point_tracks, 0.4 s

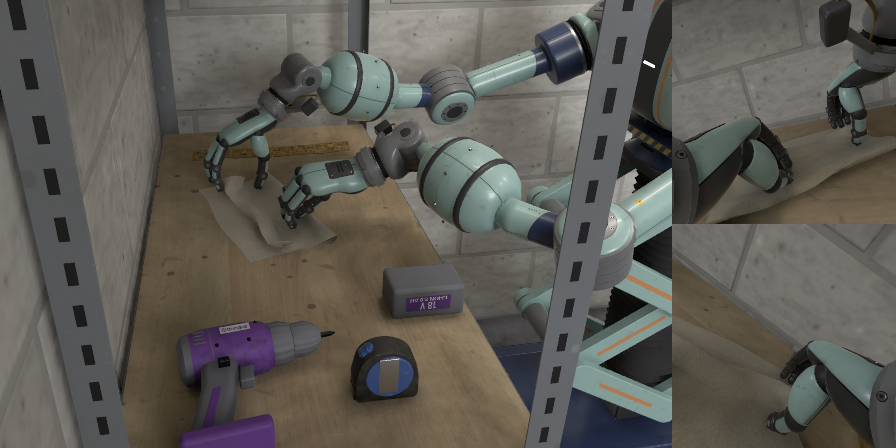R -173 -74 1230, -9 90 42, -96 4 -29, 53, tips 15 13 125, 21 81 126, 4 81 126, -13 81 122. L -67 -21 1136, -49 64 59, 84 14 53, 1, tips 15 -40 123, 21 -56 125, 4 -55 125, -13 -56 122. Camera 534, 0 -88 -47
0: (240.2, 116.3, 1.180)
1: (258.2, 181.0, 1.241)
2: (217.6, 182.0, 1.220)
3: (0.015, 0.013, 0.125)
4: (0.021, 0.081, 0.126)
5: (0.004, 0.081, 0.126)
6: (-0.013, 0.081, 0.122)
10: (329.2, 159.7, 1.065)
11: (299.7, 211.3, 1.142)
12: (288.5, 209.3, 1.131)
13: (0.015, -0.040, 0.123)
14: (0.021, -0.056, 0.125)
15: (0.004, -0.055, 0.125)
16: (-0.013, -0.056, 0.122)

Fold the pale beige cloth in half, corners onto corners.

0: (238.6, 116.1, 1.184)
1: (256.6, 180.7, 1.244)
2: (216.2, 181.6, 1.223)
3: (0.015, 0.013, 0.124)
5: (0.004, 0.080, 0.126)
6: (-0.013, 0.082, 0.122)
10: (329.1, 161.7, 1.067)
11: (301.0, 213.3, 1.145)
12: (287.8, 211.1, 1.131)
13: (0.015, -0.036, 0.124)
14: (0.021, -0.057, 0.125)
15: (0.004, -0.057, 0.125)
16: (-0.012, -0.059, 0.122)
